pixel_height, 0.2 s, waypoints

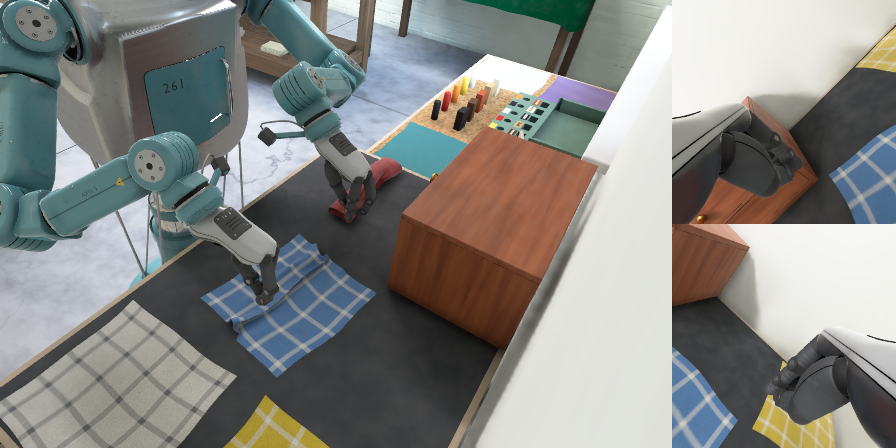R -72 524 436, 17 98 -11, 82 -20 -54, 0, tips 12 44 119, 23 45 124, 3 51 125. L 59 524 619, 15 98 -13, -75 20 63, 0, tips 11 -44 121, 23 -47 125, 2 -52 126. Base. Camera 687, 4 67 74, 100 -6 0

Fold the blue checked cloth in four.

R260291154502502502536t500472503i502531504m499525502 L348214153502501502537t500529502i503470504m498475502 B500500500
